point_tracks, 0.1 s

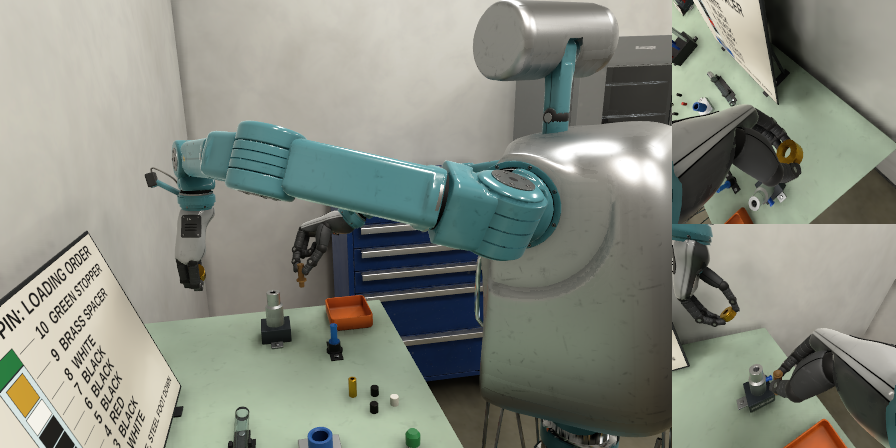R -70 89 1014, -35 91 -23, -78 -15 61, 1, tips 15 35 124, 16 58 125, 6 44 64. L -269 92 938, -7 66 75, -7 -76 65, 30, tips 14 -25 124, 21 -71 125, 5 -69 125. Base. Camera 493, -4 -96 -27
0: (321.9, 213.7, 1.041)
1: (304.9, 267.1, 1.007)
2: (297.4, 265.1, 1.020)
3: (0.015, 0.035, 0.124)
4: (0.016, 0.058, 0.125)
5: (0.006, 0.044, 0.064)
10: (184.0, 231.0, 0.848)
11: (196.0, 260.8, 0.954)
12: (192.9, 282.3, 0.922)
13: (0.014, -0.025, 0.124)
14: (0.021, -0.071, 0.125)
15: (0.005, -0.069, 0.125)
base: (0.000, 0.000, 0.000)

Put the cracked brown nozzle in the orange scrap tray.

0: (344.3, 222.1, 1.062)
1: (326.3, 274.4, 1.031)
2: (319.6, 272.3, 1.044)
3: (0.016, 0.045, 0.121)
4: (0.018, 0.048, 0.122)
5: (0.006, 0.045, 0.062)
10: (184.0, 230.9, 0.847)
11: (195.5, 263.8, 0.949)
12: (193.3, 278.9, 0.926)
13: (0.016, -0.043, 0.119)
14: (0.020, -0.057, 0.122)
15: (0.004, -0.064, 0.123)
